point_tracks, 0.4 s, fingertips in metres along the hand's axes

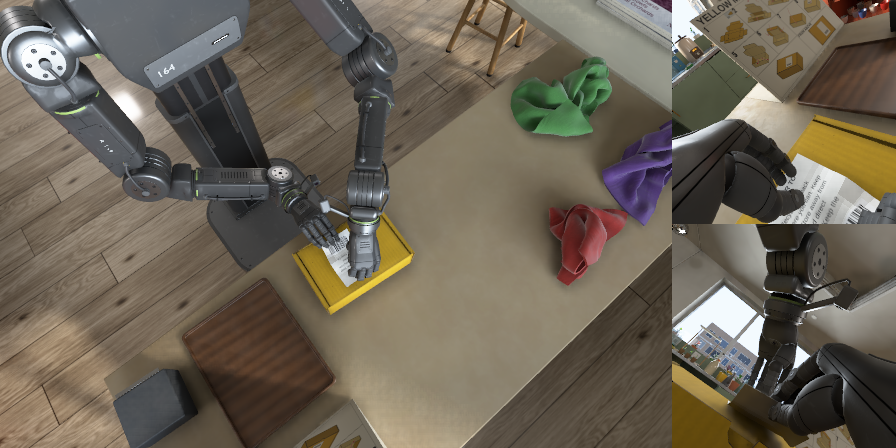R -5 34 902, 61 78 14, 20 2 -98, 0, tips 13 36 104, 18 43 106, 4 45 105, -11 41 101, -23 41 92. L 36 92 873, -12 40 91, -13 -91 38, 12, tips 13 -27 105, 18 -52 105, 4 -52 105, -10 -52 103, -23 -54 92. Base. Camera 944, -6 -38 -92
0: (300.4, 196.3, 0.885)
1: (332.1, 237.5, 0.912)
2: (333.8, 238.0, 0.892)
3 thumb: (0.013, 0.036, 0.104)
4 index: (0.018, 0.043, 0.106)
5 middle: (0.004, 0.045, 0.105)
6 ring: (-0.011, 0.041, 0.101)
7 little: (-0.023, 0.041, 0.092)
10: (360.8, 245.5, 0.764)
11: (350.0, 257.4, 0.879)
12: (352.1, 271.4, 0.867)
13 thumb: (0.013, -0.027, 0.105)
14 index: (0.018, -0.052, 0.105)
15 middle: (0.004, -0.052, 0.105)
16 ring: (-0.010, -0.052, 0.103)
17 little: (-0.023, -0.054, 0.092)
base: (0.000, 0.000, 0.000)

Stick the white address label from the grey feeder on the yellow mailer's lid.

0: (300.5, 196.0, 0.885)
1: (332.2, 237.3, 0.912)
2: (333.8, 237.8, 0.892)
3 thumb: (0.015, 0.047, 0.100)
4 index: (0.017, 0.034, 0.102)
5 middle: (0.003, 0.042, 0.103)
10: (359.7, 249.1, 0.785)
11: (349.5, 260.4, 0.900)
12: (351.5, 274.0, 0.888)
13 thumb: (0.012, -0.027, 0.104)
